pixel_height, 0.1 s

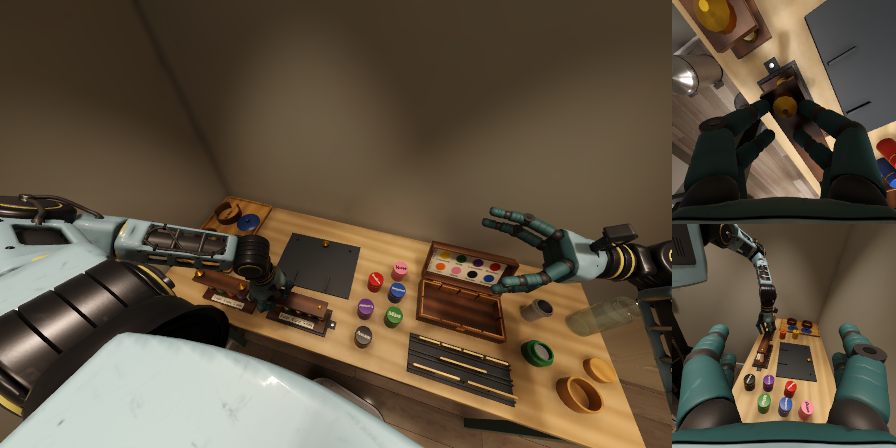R 284 338 218, -97 12 22, 20 -15 97, 112, tips 19 -66 131, 19 66 131, -19 66 131, -19 -66 131. L -170 622 247, 0 100 2, 72 -1 69, 29, tips 19 23 131, 19 -22 131, -19 -18 130, -19 19 130. Base. Camera 748, 0 78 63, 100 0 0

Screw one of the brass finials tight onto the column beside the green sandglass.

R498248410 L275294126500479500500t500500500i500499500m500497500r500504501 B500500500
